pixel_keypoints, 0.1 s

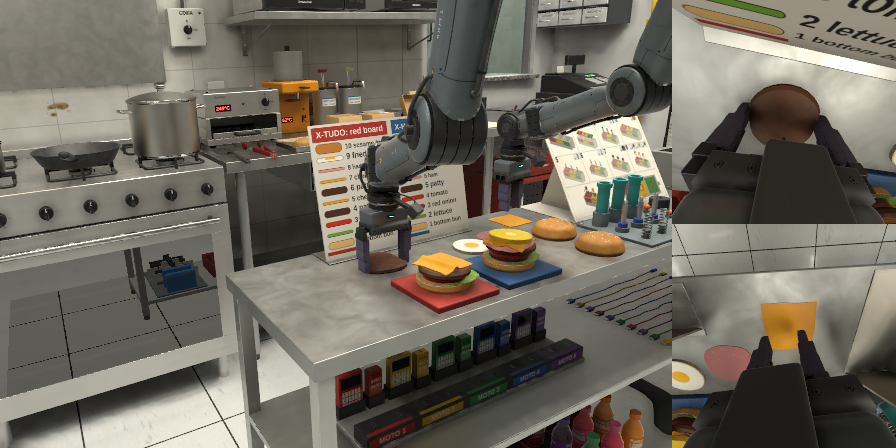R 463 -52 1423, 4 95 31, 80 -21 56, 38. L 104 80 1160, 3 95 31, 87 -18 46, 94. Base. Camera 1246, -3 -95 -30

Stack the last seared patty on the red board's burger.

R674403500 L547478499567548498528564502 B500500500
